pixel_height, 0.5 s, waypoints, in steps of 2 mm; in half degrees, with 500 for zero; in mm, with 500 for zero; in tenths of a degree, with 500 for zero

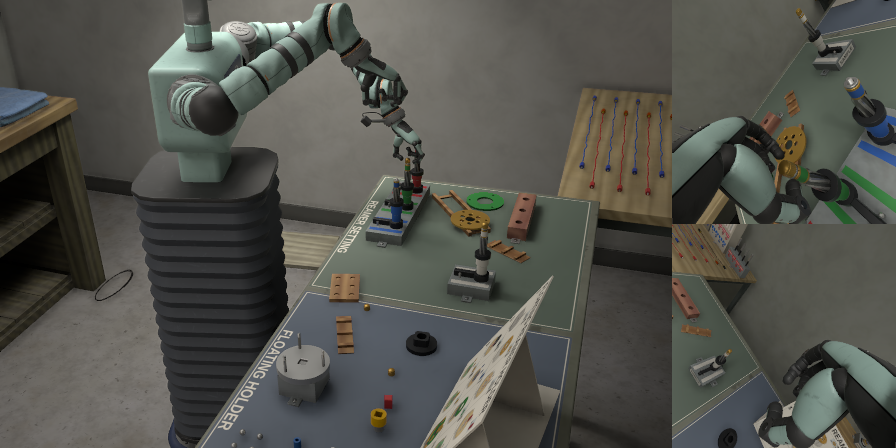R 79 560 1481, 0 100 0, 100 0 -9, 14, tips 14 21 91, 14 58 92, 5 36 62. L 168 887 1920, -1 100 1, -84 -1 55, 16, tips 14 -19 90, 14 -60 92, 6 -36 62. Base. Camera 1952, -2 49 87, 100 3 0

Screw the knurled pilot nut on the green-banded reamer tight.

R383107696500500500501t500499500i500500500m500500500 L408161533499449499501t501500500i500500500m500500500 B500500500
